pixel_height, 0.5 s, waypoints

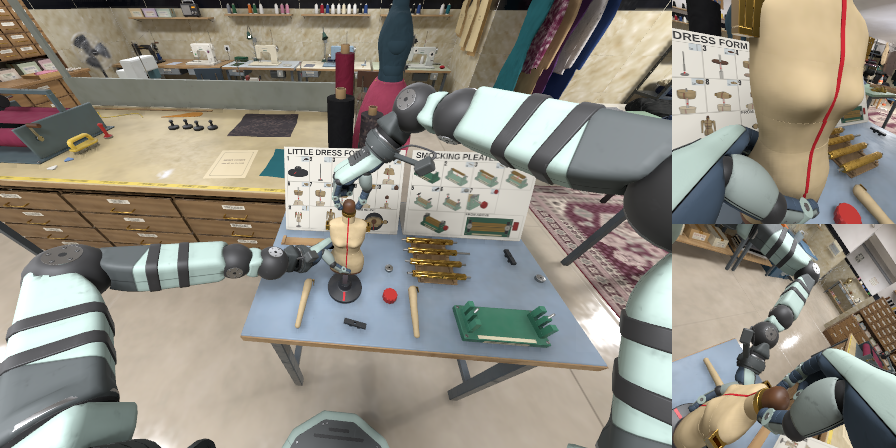R 29 292 353, -1 100 0, -99 -1 -11, 13, tips 14 22 105, 12 59 105, 5 37 58, -8 35 52. L 33 479 352, 83 54 -15, -18 1 -98, 56, tips 13 -8 105, 17 -80 107, 4 -74 106, -11 -73 102. Base. Head 5 44. Camera 620, 0 70 71, 100 0 0

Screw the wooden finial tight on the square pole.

R349204327500500500494t483505500i516495500m500500500r500500500 L348259141500500500485t499486499i500501500m499507499r500500500 B500500500
